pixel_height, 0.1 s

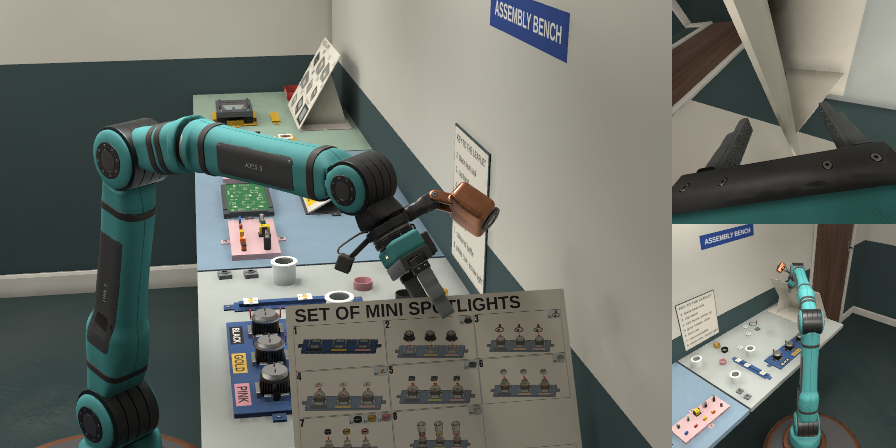R 145 612 1371, 49 78 -39, -12 50 86, 85. Base. Camera 858, 0 33 95, 100 1 0

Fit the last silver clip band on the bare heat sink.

R437304256500500500500 B500500500
